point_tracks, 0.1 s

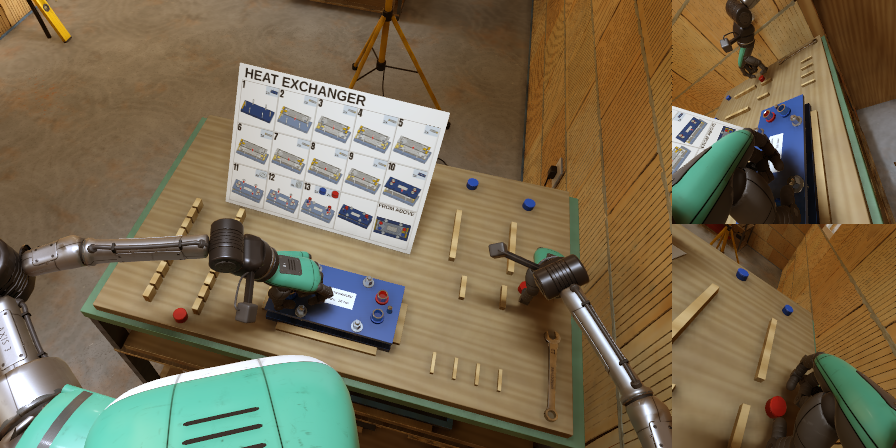R 382 122 997, -3 60 80, 50 -68 54, 22, tips 16 21 106, 17 72 108, 7 43 74, -10 40 66, -21 39 59. L -63 145 903, -3 59 81, -98 12 -13, 10, tips 18 -29 106, 17 -66 108, 6 -44 74, -10 -40 66, -21 -39 59. Base. Camera 907, 4 -59 -81
0: (550.0, 250.9, 0.902)
1: (524.3, 292.5, 0.986)
2: (530.4, 276.7, 1.009)
3: (0.016, 0.021, 0.106)
4: (0.017, 0.072, 0.108)
5: (0.007, 0.043, 0.074)
6: (-0.010, 0.040, 0.066)
7: (-0.021, 0.039, 0.059)
10: (298.6, 269.5, 0.806)
11: (291.8, 304.8, 0.901)
12: (308.6, 302.4, 0.905)
13: (0.018, -0.029, 0.106)
14: (0.017, -0.066, 0.108)
15: (0.006, -0.044, 0.074)
16: (-0.010, -0.040, 0.066)
17: (-0.021, -0.039, 0.059)
base: (0.000, 0.000, 0.000)

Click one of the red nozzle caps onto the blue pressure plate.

0: (549.6, 251.4, 0.903)
1: (524.0, 293.0, 0.988)
2: (530.1, 277.2, 1.010)
5: (0.007, 0.043, 0.075)
10: (298.6, 269.3, 0.806)
11: (291.9, 304.7, 0.901)
12: (308.5, 302.3, 0.905)
14: (0.017, -0.066, 0.109)
16: (-0.010, -0.041, 0.066)
17: (-0.021, -0.039, 0.060)
